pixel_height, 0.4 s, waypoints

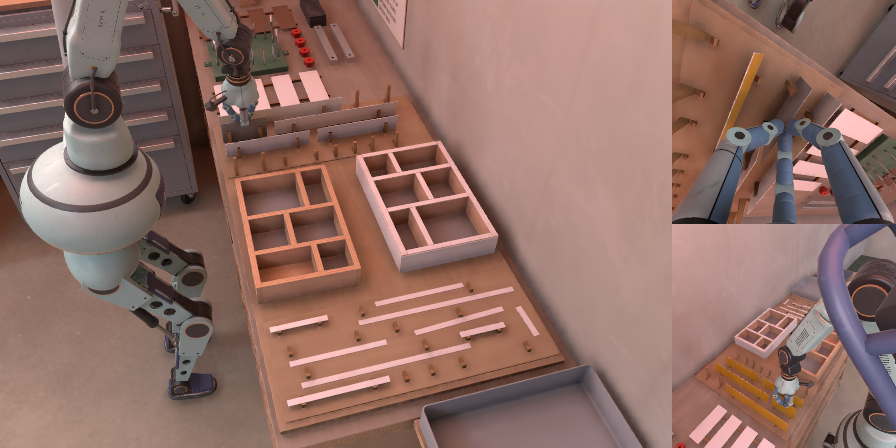R -244 990 1331, -6 98 20, -25 -21 94, 1, tips 0 -9 147, 8 5 147, -7 5 147. Base. Camera 1079, 0 72 70, 100 0 0

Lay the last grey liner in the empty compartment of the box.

R242118095500501499499t500511494i487491492m510493493 B500501500
